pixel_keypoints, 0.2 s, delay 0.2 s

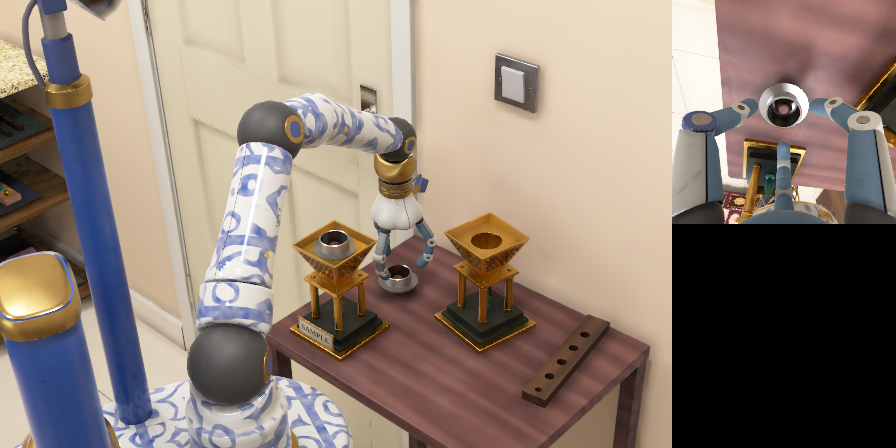R 112 67 1930, 5 84 54, 45 47 -76, 67, tips 0 -42 147, 36 21 147, -36 20 147. Camera 1171, -5 -84 -54

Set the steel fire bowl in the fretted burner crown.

R559481505550547503571580506t500501500i499500500m501500500
